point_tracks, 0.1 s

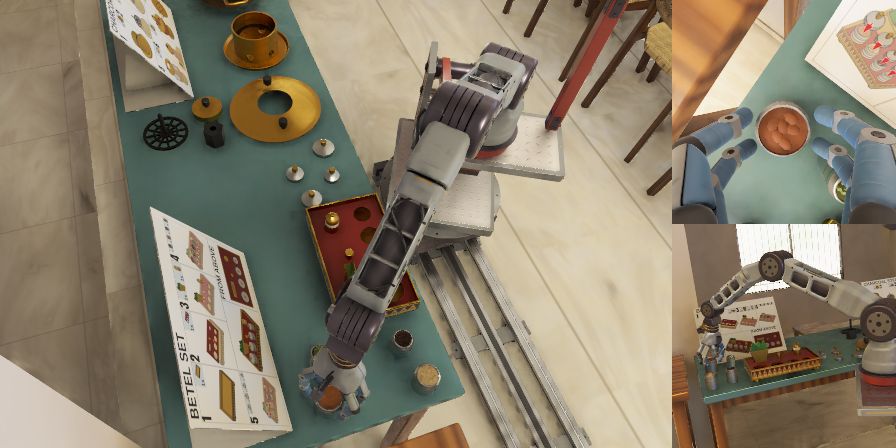R -11 335 1032, -18 70 69, -83 -48 28, 60, tips 19 -38 146, 18 38 147, -18 38 146, -18 -38 146. Base. Camera 1105, 3 -54 -84
0: (340.5, 362.8, 0.949)
1: (346.4, 406.6, 1.021)
2: (312.3, 383.1, 1.044)
3: (0.019, -0.038, 0.146)
4: (0.018, 0.038, 0.147)
5: (-0.018, 0.038, 0.146)
6: (-0.018, -0.038, 0.146)
base: (0.000, 0.000, 0.000)

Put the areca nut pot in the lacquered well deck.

0: (340.3, 364.2, 0.956)
1: (345.2, 407.0, 1.029)
2: (313.3, 384.9, 1.050)
3: (0.019, -0.035, 0.146)
4: (0.018, 0.033, 0.147)
5: (-0.018, 0.033, 0.146)
6: (-0.018, -0.033, 0.146)
